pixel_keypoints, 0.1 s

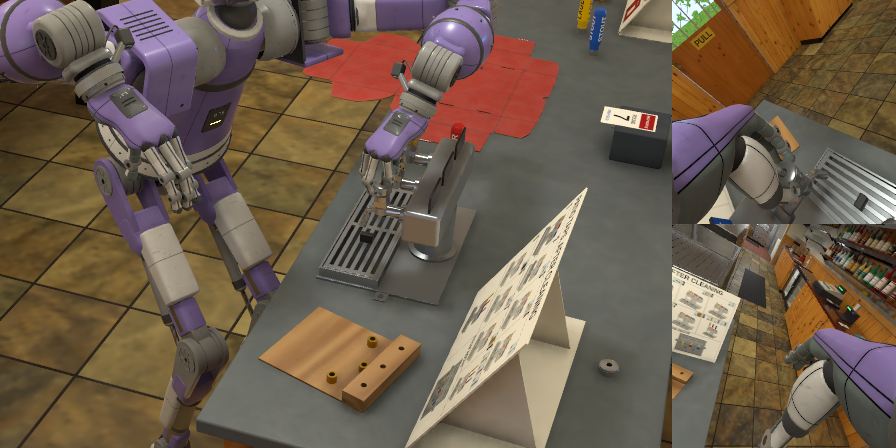R -229 -52 1459, 9 84 53, 76 28 -58, 96, tips 15 -12 123, 21 106 124, 4 106 125, -13 107 122. L 78 -69 1932, -4 82 57, 69 -39 61, 23, tips 16 -26 124, 24 -62 125, 6 -65 125, -10 -43 55. Base. Camera 1212, 4 -83 -56

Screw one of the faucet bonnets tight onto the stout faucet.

R308317500 L548350501551438496536442506t502474491i498512496m500511496r500500500 B500500500
